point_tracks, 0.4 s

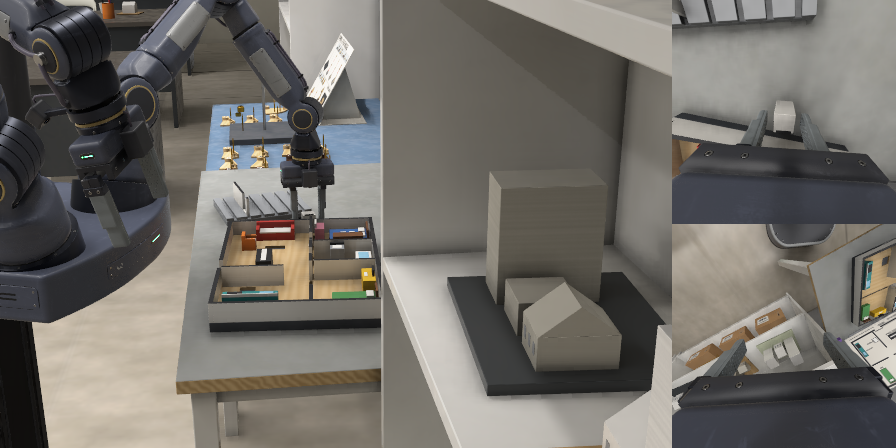R -245 -15 1180, 25 85 46, 23 -51 83, 110. L -60 -18 2063, 2 94 33, 98 -7 16, 46. Base. Camera 709, -2 -94 -33
0: (103.5, 124.0, 1.125)
1: (116.4, 238.1, 1.126)
2: (158.7, 185.5, 1.234)
10: (305.9, 161.5, 2.023)
11: (322.3, 213.5, 2.068)
12: (292.3, 215.7, 2.057)
base: (0.000, 0.000, 0.000)

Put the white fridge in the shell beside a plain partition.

0: (103.3, 124.0, 1.125)
1: (116.2, 238.1, 1.126)
2: (158.6, 185.6, 1.233)
10: (305.9, 162.3, 2.024)
11: (313.3, 215.0, 2.066)
12: (301.5, 215.9, 2.062)
